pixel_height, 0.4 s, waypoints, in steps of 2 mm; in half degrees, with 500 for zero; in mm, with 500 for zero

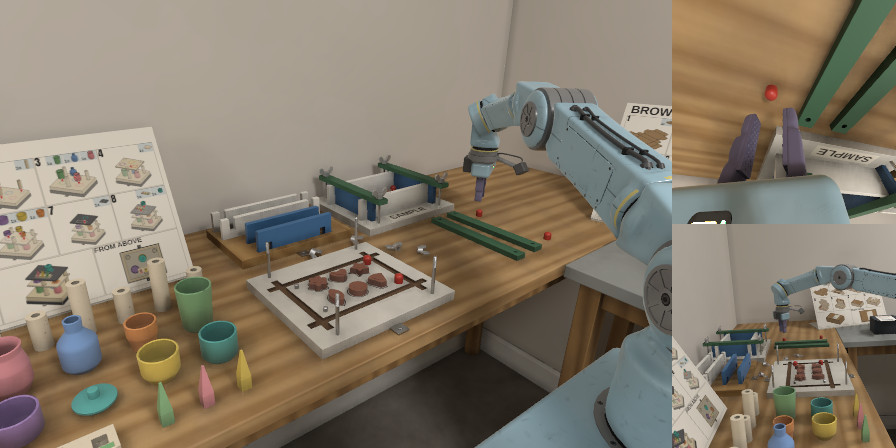R 349 392 1105, 0 100 0, -43 0 -90, 26. Camera 1251, 0 39 92, 100 1 0

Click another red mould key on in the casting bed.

R479209409500469500500
